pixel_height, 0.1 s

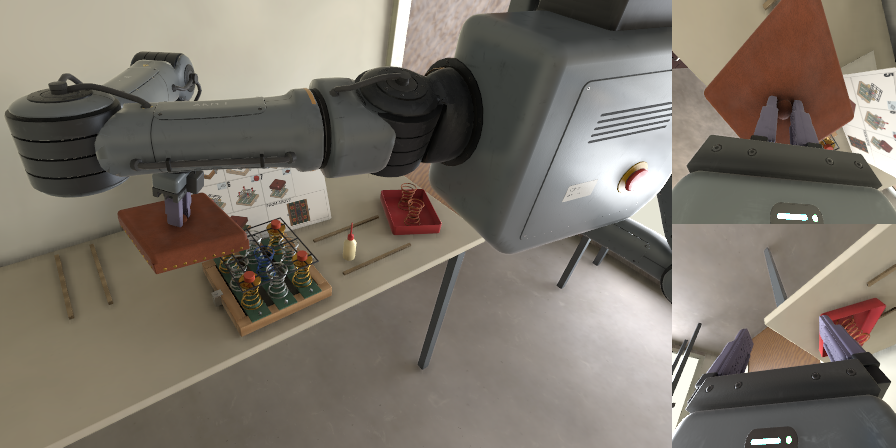R 441 663 865, -14 94 32, -99 -12 -7, 94. L -288 539 683, -15 99 3, 19 0 98, 22. Base. Camera 773, 3 62 78, 100 -5 0

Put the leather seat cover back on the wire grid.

R492221109 L205215224499501499496
